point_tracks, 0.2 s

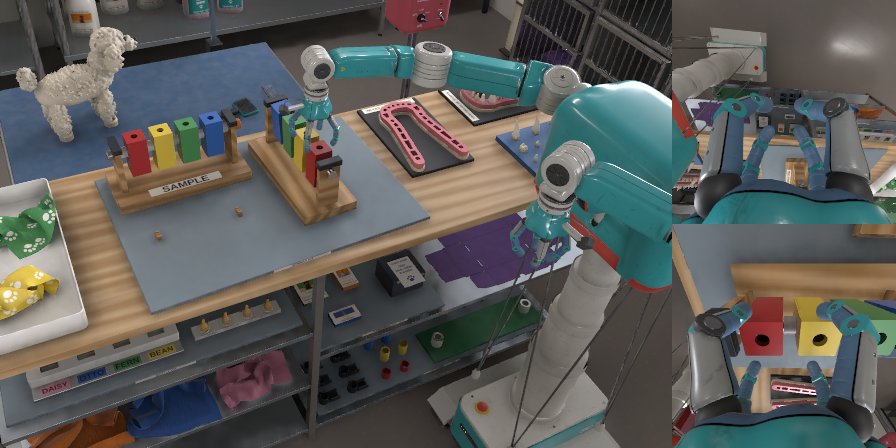R -58 -225 1756, -7 73 68, 27 -65 72, 90, tips 0 -52 123, 52 0 123, 0 51 123, -51 0 123. L 377 56 1285, -5 72 69, -25 66 -71, 36, tips 0 24 123, 25 0 123, 0 -25 123, -25 0 124. Base. Camera 1256, 6 -72 -69
0: (314.8, 96.5, 1.674)
1: (306.3, 148.2, 1.716)
2: (318.6, 124.7, 1.795)
3: (0.000, -0.052, 0.123)
4: (0.052, 0.000, 0.123)
5: (0.000, 0.051, 0.123)
6: (-0.051, 0.000, 0.123)
10: (551.6, 206.0, 1.202)
11: (533.7, 263.1, 1.265)
12: (534.8, 242.5, 1.305)
13: (0.000, 0.024, 0.123)
14: (0.025, 0.000, 0.123)
15: (0.000, -0.025, 0.123)
16: (-0.025, 0.000, 0.124)
base: (0.000, 0.000, 0.000)

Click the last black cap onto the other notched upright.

0: (321.4, 89.3, 1.618)
1: (310.0, 142.7, 1.657)
2: (321.8, 119.4, 1.739)
4: (0.053, 0.000, 0.123)
5: (0.000, 0.052, 0.123)
6: (-0.052, 0.000, 0.123)
10: (551.8, 206.1, 1.202)
11: (533.8, 263.2, 1.265)
12: (534.9, 242.6, 1.305)
13: (0.000, 0.025, 0.122)
14: (0.025, 0.000, 0.122)
